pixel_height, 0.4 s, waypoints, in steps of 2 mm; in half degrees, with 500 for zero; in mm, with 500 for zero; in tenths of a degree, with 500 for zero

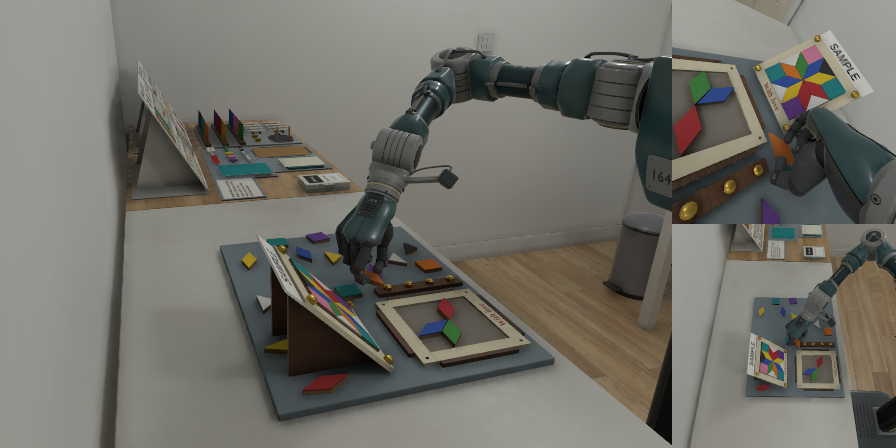R 65 420 818, 0 100 -2, -54 -1 -84, 12, tips 18 28 107, 18 64 108, 6 44 65, -10 42 57, -22 41 52. Base. Camera 1287, 1 37 93, 100 -2 0

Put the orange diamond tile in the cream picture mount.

R423297433500499499488t500502498i501496498m500500501r500500500l501499501 B500501500
